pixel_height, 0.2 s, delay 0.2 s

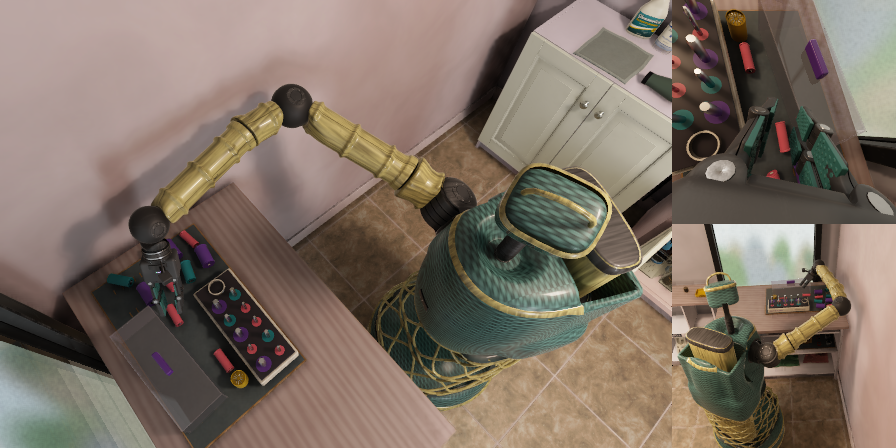R -388 1070 332, 5 84 -54, -98 -7 -20, 28. Base. Camera 1212, 3 88 47, 100 -3 0

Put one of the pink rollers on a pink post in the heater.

R165302116508468507500 B500500500
